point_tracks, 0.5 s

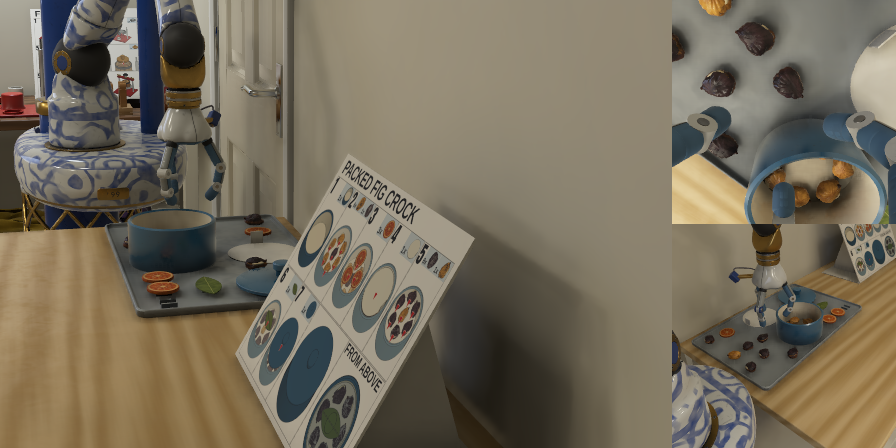R -258 -55 1929, -1 97 26, 54 22 -81, 71, tips 0 -50 147, 35 20 147, -35 20 147. Base. Camera 1341, 1 -97 -25
0: (183.3, 122.1, 1.898)
1: (173.8, 185.8, 1.966)
2: (196.6, 196.5, 1.892)
3: (0.000, -0.050, 0.147)
4: (0.035, 0.020, 0.147)
5: (-0.035, 0.020, 0.147)
base: (0.000, 0.000, 0.000)

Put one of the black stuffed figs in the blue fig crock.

0: (190.6, 118.6, 1.946)
1: (193.8, 182.1, 2.006)
2: (190.4, 189.9, 1.947)
3: (0.000, -0.031, 0.147)
4: (0.024, 0.014, 0.147)
5: (-0.023, 0.014, 0.147)
